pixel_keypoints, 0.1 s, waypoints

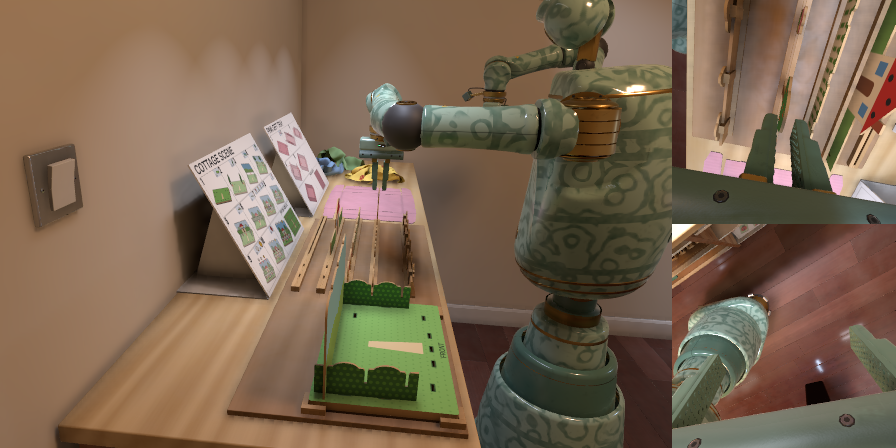R 477 -259 1523, -3 95 32, 39 -29 88, 110. L 113 -101 1263, -3 95 32, -99 -6 9, 14. Base. Camera 461, 3 -95 -32

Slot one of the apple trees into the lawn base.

R655317499648380499653371499 L545373500536441500549442500 B500500500
